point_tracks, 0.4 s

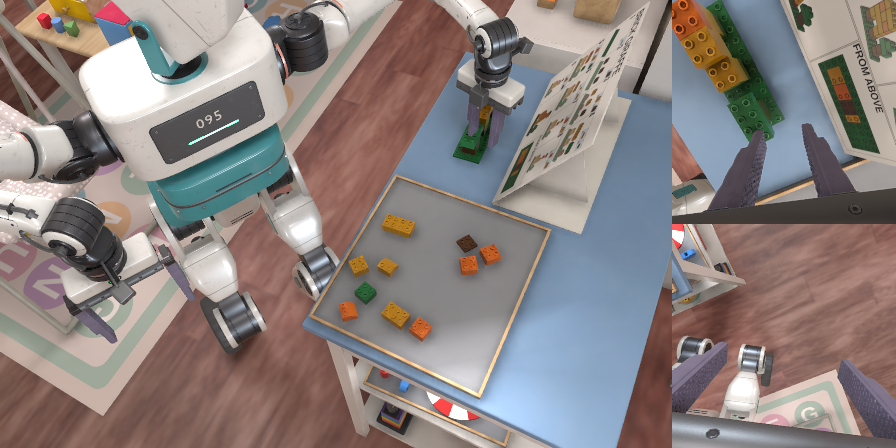R -308 147 961, 11 56 82, -86 47 -20, 128. L 320 -194 1266, 12 55 83, 70 55 -46, 42. Camera 1829, -11 -55 -82
0: (118.1, 277.0, 0.862)
1: (189.3, 289.7, 0.976)
2: (106.5, 334.6, 0.946)
10: (487.8, 93.5, 1.167)
11: (494.0, 140.9, 1.251)
12: (470.7, 127.3, 1.280)

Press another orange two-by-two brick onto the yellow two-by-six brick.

0: (118.2, 277.0, 0.862)
1: (189.4, 289.7, 0.976)
2: (106.6, 334.7, 0.946)
10: (482.6, 142.7, 1.120)
11: (486.0, 190.9, 1.202)
12: (468.4, 171.1, 1.235)
